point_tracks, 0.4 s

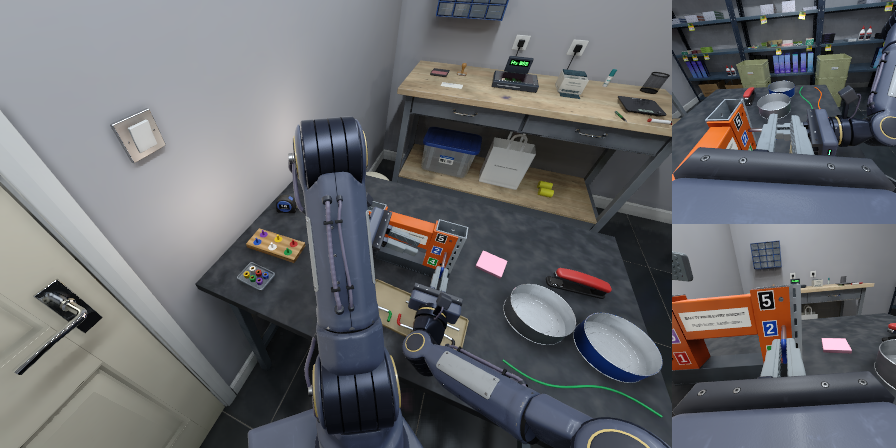R 273 127 739, 41 -63 66, 91 28 -30, 7. L 183 53 677, 92 37 -9, -36 76 -54, 17. Camera 729, 0 -72 -70
0: (431.7, 310.6, 0.659)
1: (434.9, 270.4, 0.743)
2: (445.6, 273.9, 0.735)
10: (364.8, 226.6, 0.688)
11: (410.3, 251.8, 0.667)
12: (413.6, 239.2, 0.687)

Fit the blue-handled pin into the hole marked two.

0: (432.3, 306.9, 0.667)
1: (436.8, 267.9, 0.749)
2: (444.6, 270.4, 0.743)
10: (364.8, 226.6, 0.688)
11: (410.3, 251.9, 0.667)
12: (413.7, 239.2, 0.687)
